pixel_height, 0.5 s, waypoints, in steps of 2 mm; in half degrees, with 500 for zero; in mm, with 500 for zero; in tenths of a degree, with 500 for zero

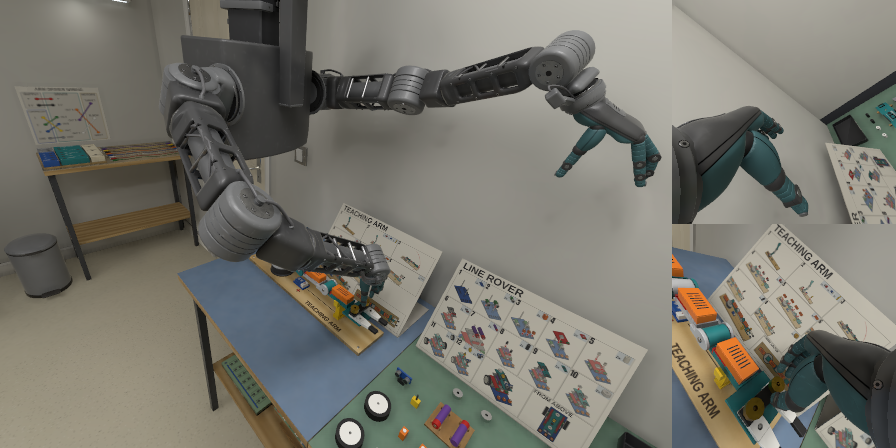R 153 611 696, -1 100 0, 39 1 92, 31, tips 15 24 125, 24 70 126, 6 70 125, -10 40 67. L 508 139 543, 25 96 14, -84 14 53, 96, tips 15 12 123, 21 -106 124, 4 -106 125, -13 -107 122. Base. Camera 1591, 5 47 88, 100 -10 0

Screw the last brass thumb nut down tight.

R365297489501403500500t500500500i500500500m500500500r500500500 L598174726500500500500t500500500i500500500m500500500 B499500500
